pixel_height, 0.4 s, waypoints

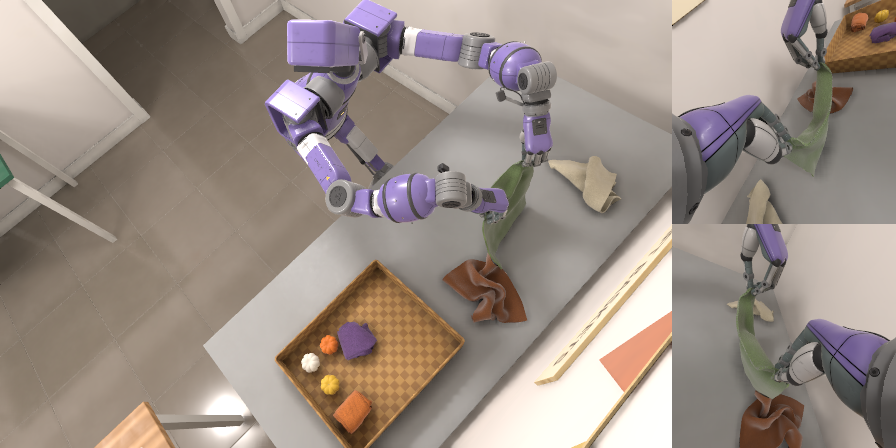R 205 1042 492, 2 100 0, 99 -2 12, 0, tips 15 38 126, 21 53 126, 3 51 126, -13 47 122. L 331 1042 644, 1 100 -2, -8 2 100, 0, tips 17 -45 122, 21 -59 125, 4 -52 123, -12 -52 121. Base. Camera 1311, -17 89 42, 98 19 0

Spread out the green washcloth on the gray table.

R477203309500495501500t503527489i498483494m501492496r500500500 L522143309502505500500t500487494i499512496m500501500r500500500 B500500500
